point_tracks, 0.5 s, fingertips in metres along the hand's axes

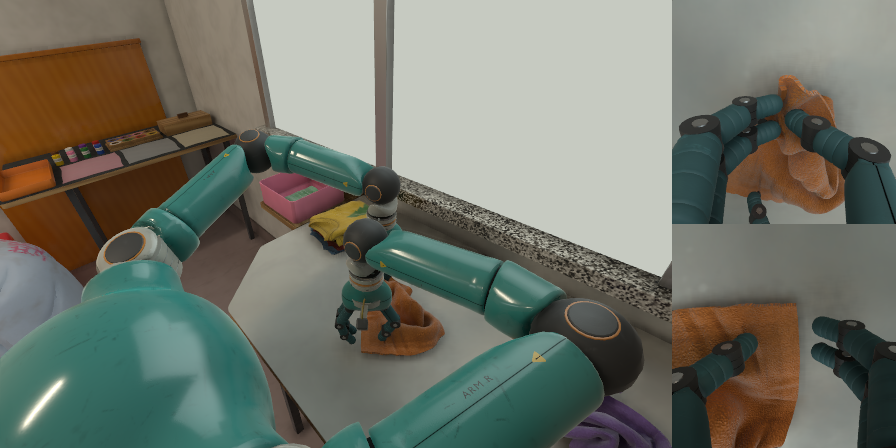R 62 219 673, 6 82 57, -99 -1 13, 42, tips 0 -30 145, 12 30 147, -12 30 147. L 105 120 771, 8 83 56, 99 -14 6, 2, tips 0 9 143, 12 -9 145, -12 -10 145. Base. Camera 598, -8 -83 -56
0: (365.5, 290.2, 0.605)
1: (382.0, 333.6, 0.669)
2: (350.7, 331.8, 0.677)
3 thumb: (0.000, -0.030, 0.145)
4 index: (0.012, 0.030, 0.147)
5 middle: (-0.012, 0.030, 0.147)
10: (380.5, 233.1, 0.704)
11: (385.4, 274.8, 0.772)
12: (376.1, 276.2, 0.771)
13 thumb: (0.000, 0.009, 0.143)
14 index: (0.012, -0.009, 0.145)
15 middle: (-0.012, -0.010, 0.145)
base: (0.000, 0.000, 0.000)

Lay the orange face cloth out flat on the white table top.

0: (367.0, 294.9, 0.616)
1: (382.9, 337.2, 0.680)
2: (352.4, 335.4, 0.689)
4 index: (0.012, 0.029, 0.147)
5 middle: (-0.012, 0.029, 0.147)
10: (380.5, 233.1, 0.704)
11: (385.0, 274.9, 0.772)
12: (376.4, 276.1, 0.771)
13 thumb: (0.000, 0.005, 0.142)
14 index: (0.012, -0.006, 0.144)
15 middle: (-0.012, -0.005, 0.143)
